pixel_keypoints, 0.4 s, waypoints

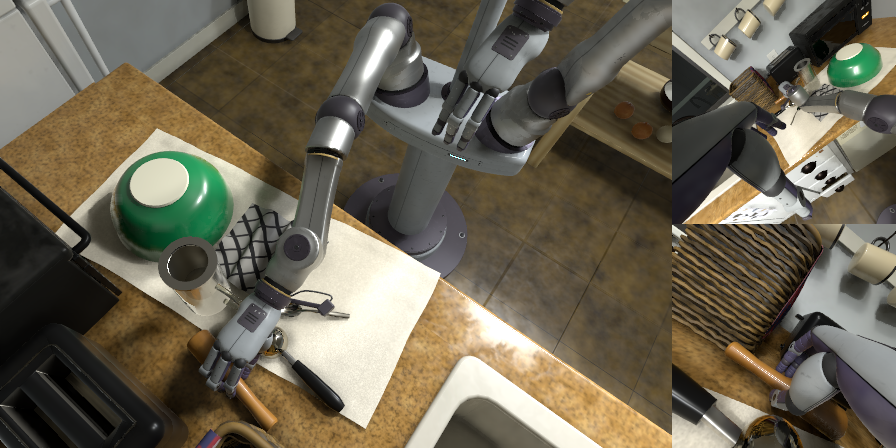R -171 268 776, -33 81 49, -45 32 -83, 27, tips 17 30 137, 24 72 138, 6 74 138, -14 74 134. L 209 -184 724, -4 45 89, 65 -66 36, 106, tips 17 12 136, 28 -115 137, 5 -116 138, -18 -116 134. Camera 848, 4 -45 -89

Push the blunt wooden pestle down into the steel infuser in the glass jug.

R416659502407721499392743506t500504499i500495500m500497499r500498499
